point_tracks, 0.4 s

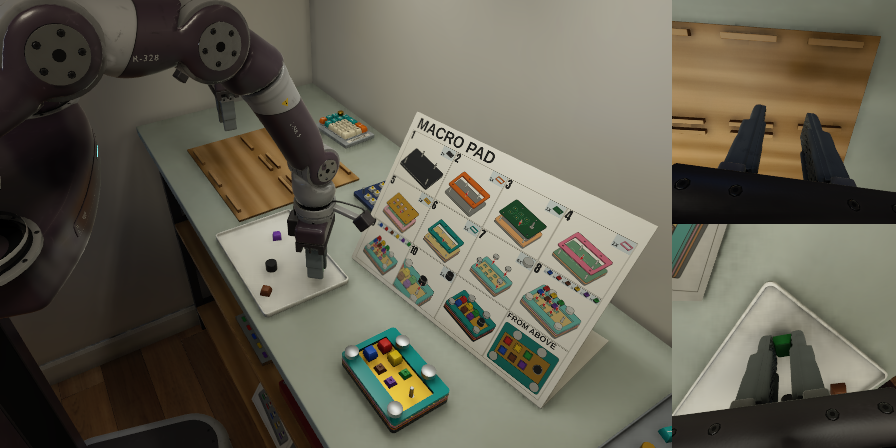R -34 78 939, 0 78 62, -19 61 -77, 17. L -252 -240 1201, 0 78 62, -41 -57 72, 36. Base. Camera 683, -1 -78 -63
0: (314.3, 213.5, 0.865)
1: (318.3, 259.1, 0.953)
2: (313.9, 272.9, 0.925)
10: (219.0, 69.8, 1.126)
11: (223.4, 114.8, 1.221)
12: (229.6, 124.9, 1.181)
base: (0.000, 0.000, 0.000)

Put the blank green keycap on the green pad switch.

0: (338.9, 219.1, 0.785)
1: (343.3, 269.6, 0.872)
2: (334.2, 281.9, 0.849)
10: (218.8, 69.8, 1.126)
11: (223.2, 114.7, 1.220)
12: (229.4, 124.9, 1.180)
